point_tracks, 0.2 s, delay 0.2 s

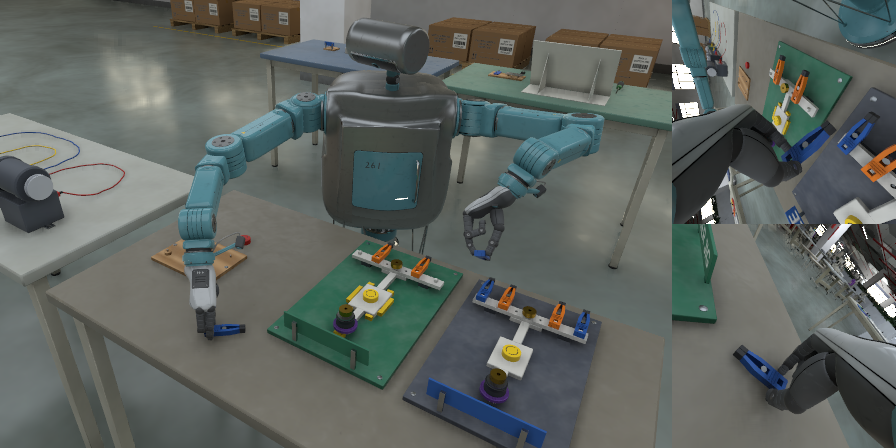R -265 220 1056, -2 86 51, 13 50 -85, 14, tips 15 26 124, 15 67 125, 6 43 74. L 312 55 1078, -10 99 -14, 88 2 -48, 8, tips 17 -30 124, 17 -61 125, 6 -45 62. Base. Camera 748, 2 -86 -51
0: (203.4, 281.5, 0.995)
1: (210.5, 321.5, 1.071)
2: (209.0, 332.6, 1.041)
3: (0.015, 0.026, 0.124)
4: (0.015, 0.067, 0.125)
5: (0.006, 0.043, 0.074)
10: (482.9, 194.2, 1.094)
11: (486.0, 248.8, 1.071)
12: (472.9, 248.1, 1.085)
13: (0.017, -0.030, 0.124)
14: (0.017, -0.061, 0.125)
15: (0.006, -0.045, 0.062)
base: (0.000, 0.000, 0.000)

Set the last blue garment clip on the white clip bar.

0: (203.3, 281.5, 0.995)
1: (210.3, 322.8, 1.067)
2: (209.2, 331.3, 1.045)
3: (0.015, 0.031, 0.124)
4: (0.016, 0.059, 0.126)
5: (0.006, 0.044, 0.075)
10: (453.5, 205.8, 1.085)
11: (449.8, 255.6, 1.131)
12: (441.4, 253.1, 1.140)
13: (0.018, -0.051, 0.117)
14: (0.019, -0.041, 0.117)
